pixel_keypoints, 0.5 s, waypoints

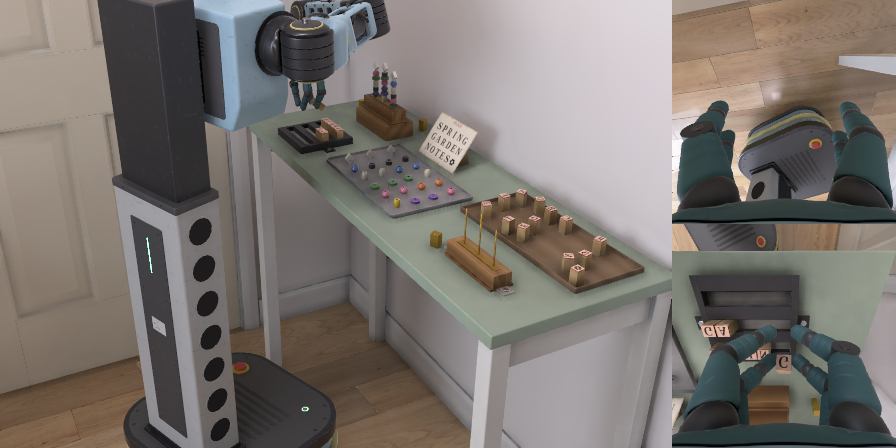R -72 -306 2121, -3 89 46, -45 -42 79, 14, tips 19 -15 131, 19 15 131, -19 15 131, -19 -16 131. L -437 105 2288, 1 88 47, 95 -15 26, 112, tips 19 66 131, 19 -66 131, -19 -66 131, -19 66 131. Base. Camera 1626, -1 -88 -47

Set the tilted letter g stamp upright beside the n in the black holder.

R472229496453297496454291494t500500500i500500501m500497499r500504498 L334498500 B500500500
